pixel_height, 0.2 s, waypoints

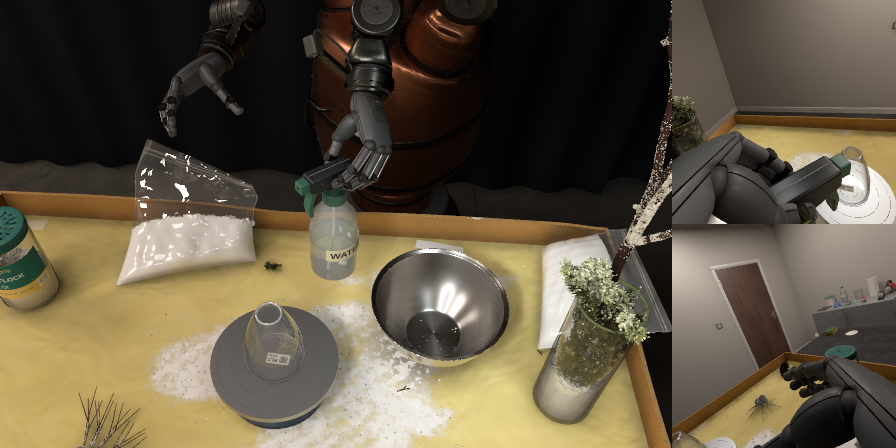R -196 565 739, 34 33 -88, -93 -3 -37, 81, tips 13 -10 103, 18 88 104, 4 89 105, -11 89 102. L -1 562 604, -54 77 -35, -54 0 84, 18, tips 14 -17 105, 17 -48 105, 4 -48 105, -11 -47 102. Camera 834, 0 73 68, 100 0 0

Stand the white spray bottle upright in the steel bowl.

R204115269t500500501i500501500m500501500r500501501 L360164306499502500485t502465485i499520490m500510495r501503498
